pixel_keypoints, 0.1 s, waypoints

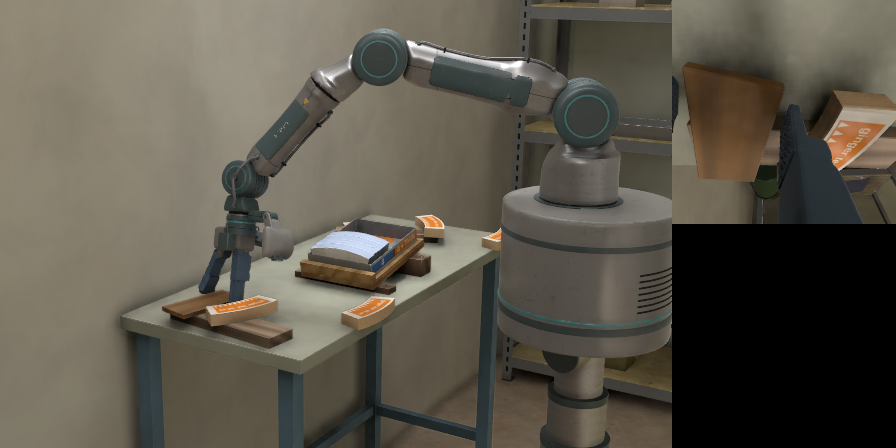R -209 155 2067, -9 100 -4, 71 4 -71, 85. Camera 704, 1 -97 -25

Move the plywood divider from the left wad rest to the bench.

R403543503382626503414633503
